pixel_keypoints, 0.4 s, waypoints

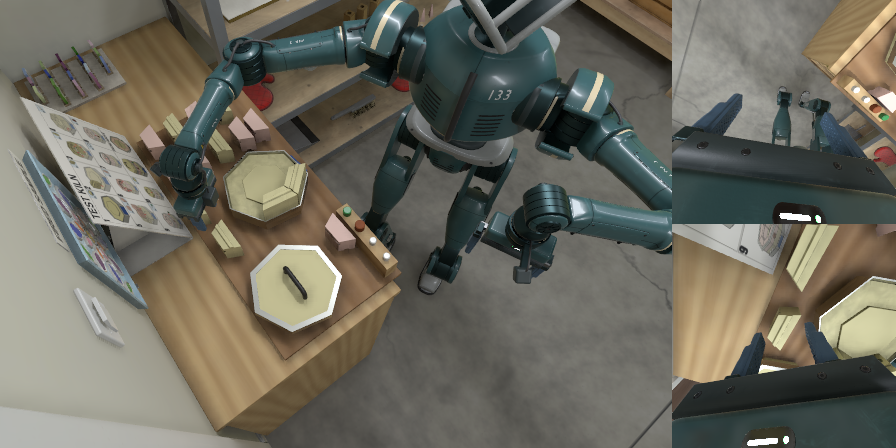R -305 -23 1041, -2 45 89, 23 -87 45, 56. L 319 72 865, -2 46 89, -88 -43 21, 110. Base. Camera 1872, 2 -46 -89

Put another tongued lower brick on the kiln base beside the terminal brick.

R339423570340476568367450557 L685513500 B500500500
